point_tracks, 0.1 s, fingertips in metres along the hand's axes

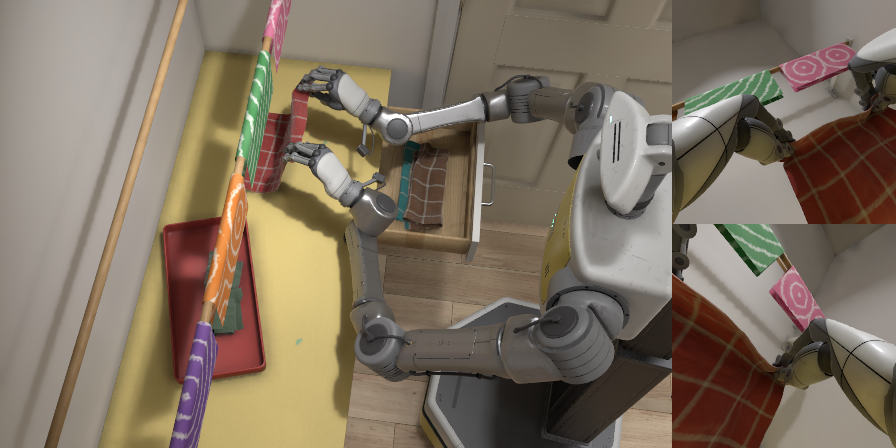R -71 -320 1866, -85 -24 46, -26 -57 -78, 0, tips 18 46 134, 27 55 136, 6 53 137, -11 52 131. L -96 -161 1778, -82 -30 48, 24 59 77, 0, tips 18 -46 134, 27 -55 136, 9 -54 137, -12 -51 131. Base. Camera 2441, 0 -47 -88
0: (348.8, 94.4, 1.811)
1: (305.6, 88.6, 1.874)
2: (303.1, 82.5, 1.859)
3 thumb: (0.018, 0.046, 0.134)
4 index: (0.027, 0.055, 0.136)
5 middle: (0.006, 0.053, 0.137)
6 ring: (-0.011, 0.052, 0.131)
10: (336.4, 164.8, 1.720)
11: (293.1, 153.3, 1.785)
12: (290.6, 147.4, 1.770)
13 thumb: (0.018, -0.046, 0.134)
14 index: (0.027, -0.055, 0.136)
15 middle: (0.009, -0.054, 0.137)
16 ring: (-0.012, -0.051, 0.131)
base: (0.000, 0.000, 0.000)

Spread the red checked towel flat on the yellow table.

0: (356.4, 97.7, 1.820)
1: (315.0, 94.4, 1.890)
2: (312.0, 88.4, 1.875)
3 thumb: (0.021, 0.074, 0.121)
4 index: (0.020, 0.037, 0.128)
5 middle: (0.005, 0.042, 0.131)
10: (344.9, 168.7, 1.728)
11: (303.2, 160.0, 1.801)
12: (300.2, 154.0, 1.786)
13 thumb: (0.021, -0.074, 0.120)
14 index: (0.020, -0.036, 0.128)
15 middle: (0.006, -0.043, 0.131)
